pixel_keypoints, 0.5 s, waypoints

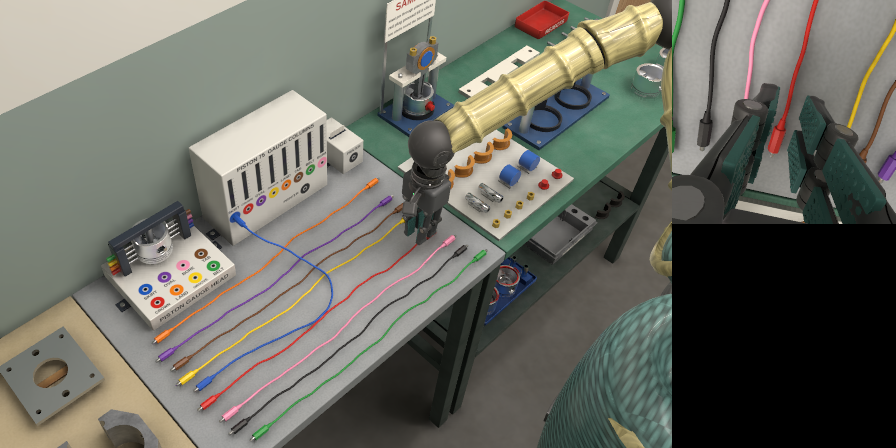R 173 8 1474, 0 66 75, -67 -56 49, 20. Camera 1174, 0 -66 -75

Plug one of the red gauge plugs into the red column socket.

R585467527587533525573516525
